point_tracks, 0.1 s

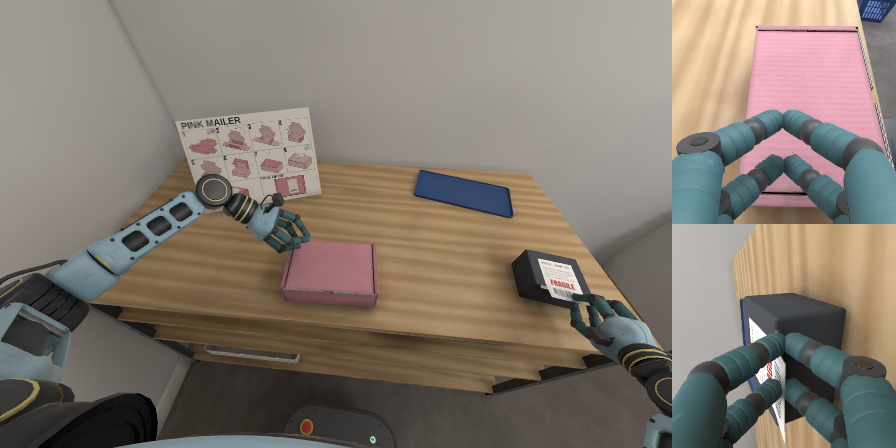R 562 181 530, 26 -37 89, -11 91 40, 0, tips 19 -5 131, 19 7 132, -19 5 131, -19 -9 131. L -89 39 589, 75 47 47, -6 75 -66, 0, tips 19 5 130, 19 -8 130, -19 -7 130, -19 7 130. Base. Head 8 48. Camera 1396, 0 -67 -74
0: (630.7, 347.9, 0.423)
1: (586.9, 299.7, 0.526)
2: (582.1, 306.5, 0.534)
3: (0.019, -0.005, 0.131)
4: (0.019, 0.007, 0.132)
5: (-0.019, 0.005, 0.131)
6: (-0.019, -0.009, 0.131)
10: (256.1, 215.3, 0.532)
11: (298.8, 241.9, 0.582)
12: (300.0, 235.6, 0.595)
13: (0.019, 0.005, 0.130)
14: (0.019, -0.008, 0.130)
15: (-0.019, -0.007, 0.130)
16: (-0.019, 0.007, 0.130)
base: (0.000, 0.000, 0.000)
head: (0.139, 0.837)

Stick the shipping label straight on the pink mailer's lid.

0: (642.9, 344.3, 0.406)
1: (595.2, 295.3, 0.510)
2: (590.2, 302.4, 0.518)
3: (0.019, 0.000, 0.130)
4: (0.019, 0.000, 0.129)
5: (-0.019, 0.000, 0.129)
6: (-0.019, -0.004, 0.129)
10: (256.0, 215.4, 0.532)
11: (298.7, 242.0, 0.582)
12: (300.0, 235.6, 0.595)
13: (0.019, 0.004, 0.129)
14: (0.019, -0.005, 0.129)
15: (-0.019, -0.003, 0.128)
16: (-0.019, 0.003, 0.129)
